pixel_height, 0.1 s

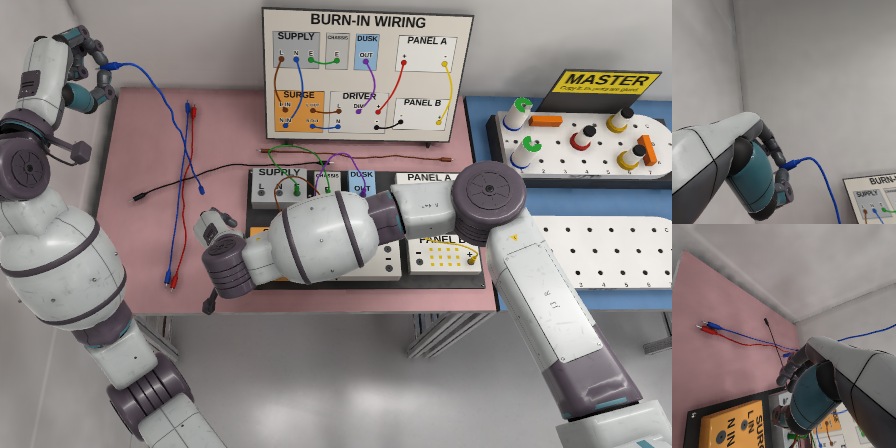R -144 1043 441, 33 87 37, -74 0 67, 33, tips 21 31 153, 34 85 155, 9 85 155. L -325 670 571, 34 66 67, 25 63 -74, 0, tips 24 -45 133, 27 -70 135, 9 -56 78. Base. Camera 1201, 7 91 41, 100 -7 0

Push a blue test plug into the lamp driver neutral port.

R235234158500500500501t500499500i500500500 L104066531500500500501t502490496i502511494m500500500
